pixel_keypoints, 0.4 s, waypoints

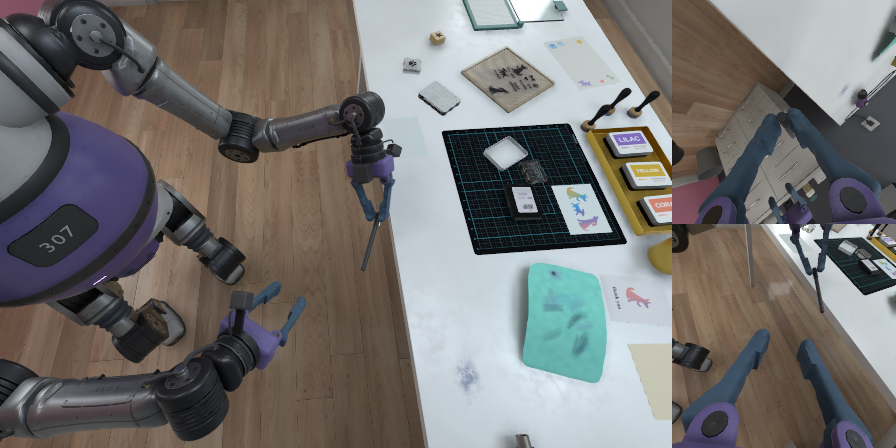R -88 131 574, 41 -38 83, 85 48 -20, 36. L 87 -22 700, 18 89 41, 84 7 -53, 10. Camera 706, 0 -42 -91

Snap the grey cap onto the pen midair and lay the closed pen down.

R399687474428597481461629476 L572379570574457582564457564
